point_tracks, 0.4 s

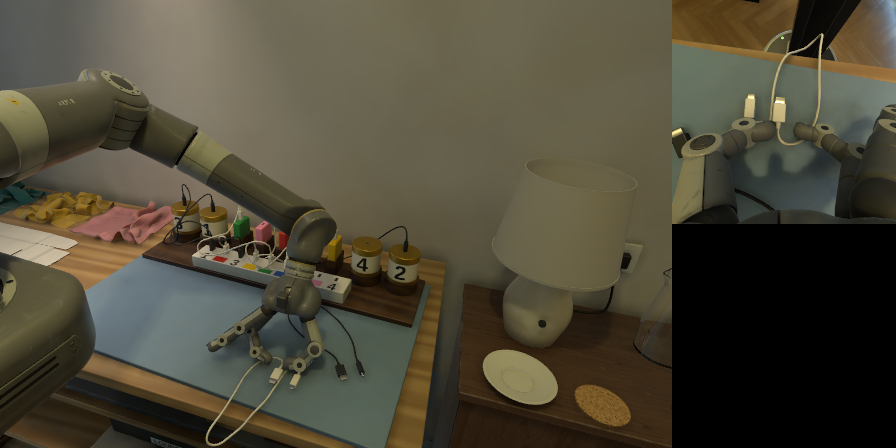R -114 273 800, -23 97 -6, -96 -21 19, 21, tips 0 -22 157, 30 123 158, 0 22 160, -30 125 157. Base. Camera 627, 4 -89 -45
0: (290.6, 303.2, 0.807)
1: (285.9, 367.1, 0.796)
2: (266.2, 361.2, 0.804)
3: (0.000, -0.022, 0.157)
4: (0.030, 0.123, 0.158)
5: (0.000, 0.022, 0.160)
6: (-0.030, 0.125, 0.157)
base: (0.000, 0.000, 0.000)

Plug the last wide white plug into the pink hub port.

0: (289.1, 303.0, 0.808)
1: (285.3, 367.3, 0.796)
2: (262.9, 360.5, 0.805)
3: (0.000, -0.028, 0.161)
4: (0.030, 0.125, 0.157)
